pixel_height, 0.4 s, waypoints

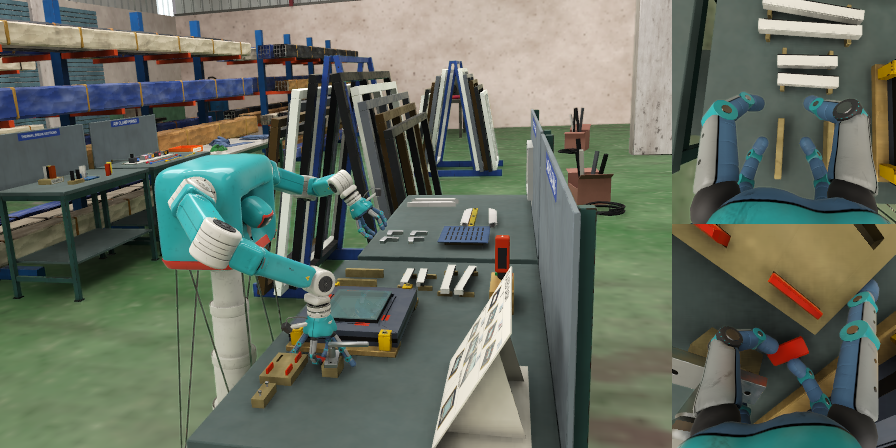R -74 705 1522, -1 100 0, 41 0 91, 19, tips 0 -17 111, 87 0 116, 0 15 111, -86 0 117. L 117 536 2208, 57 81 -13, 42 -42 -80, 60, tips 0 37 123, 37 0 123, 0 -36 123, -37 0 123. Base. Camera 712, -1 22 97, 100 5 0

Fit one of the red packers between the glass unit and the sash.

R321354023500500500485t500503499i502500499m500496498r496500497 L376229177500500500501t500500500i500500500m500500500r500500500 B500500500
